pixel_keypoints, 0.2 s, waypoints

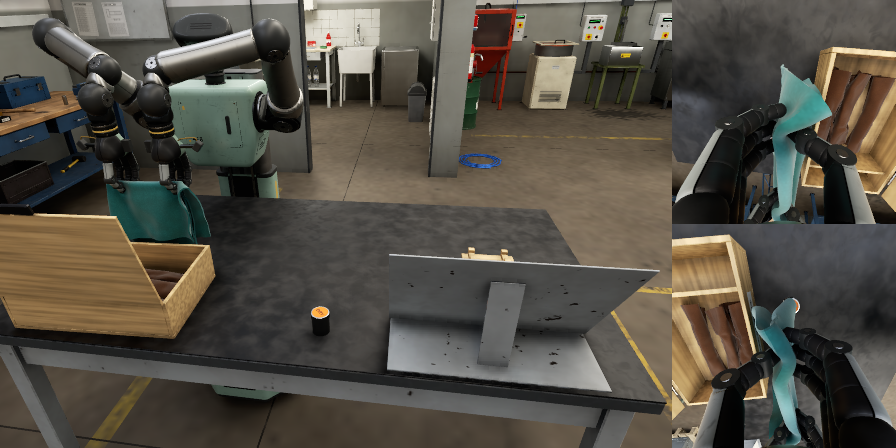R -579 -104 1166, 4 86 50, 13 -50 85, 7, tips 0 -11 143, 23 7 145, 0 14 147, -23 8 145. L -430 -99 1152, 4 86 52, -13 52 -85, 8, tips 0 11 143, 23 -7 145, 0 -14 147, -23 -9 145. Base. Camera 666, -3 -89 -46

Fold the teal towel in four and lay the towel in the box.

R275379500287444503290440497t500512494i500496498m500489496r500496498 L331381500340446503343441497t500488494i500502498m500510496r500504498 B500500500
